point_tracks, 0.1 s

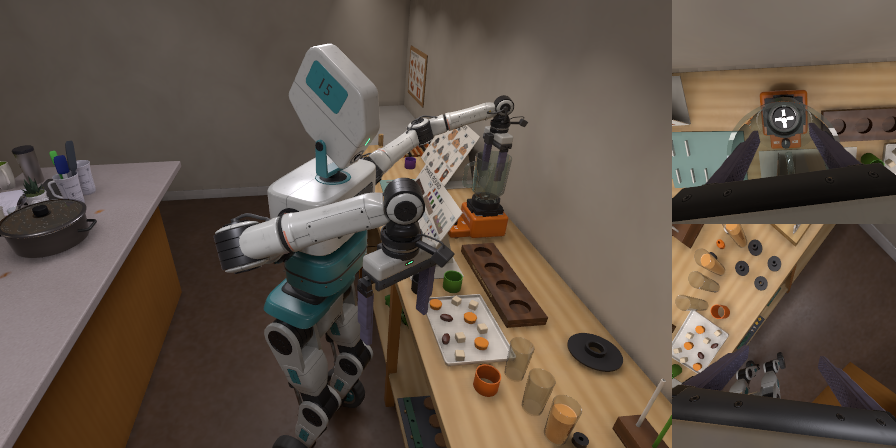R 113 186 797, 2 86 51, -83 30 -47, 128. L 600 -199 1614, 2 86 52, 18 51 -84, 90. Base. Camera 932, -2 -86 -51
0: (397.8, 269.7, 0.736)
1: (422.5, 305.0, 0.832)
2: (363.3, 336.5, 0.763)
10: (495.7, 141.9, 1.552)
11: (497.2, 177.5, 1.568)
12: (483.2, 165.9, 1.661)
base: (0.000, 0.000, 0.000)

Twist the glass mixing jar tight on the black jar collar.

0: (397.5, 269.8, 0.736)
1: (422.3, 305.0, 0.832)
2: (363.0, 336.6, 0.763)
10: (495.2, 140.6, 1.550)
11: (496.1, 175.4, 1.570)
12: (483.8, 165.6, 1.652)
